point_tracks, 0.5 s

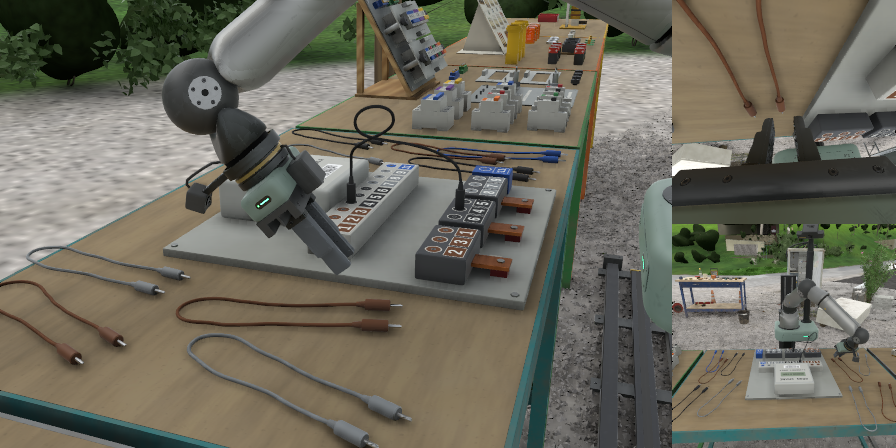R 3 34 778, 64 73 24, 14 -41 90, 22. Base. Camera 1170, -1 -94 -35
0: (266.1, 171.7, 0.749)
1: (335.6, 262.5, 0.759)
2: (340.7, 245.5, 0.796)
base: (0.000, 0.000, 0.000)

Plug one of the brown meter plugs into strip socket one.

0: (267.0, 178.8, 0.753)
1: (336.9, 269.1, 0.758)
2: (340.7, 254.0, 0.797)
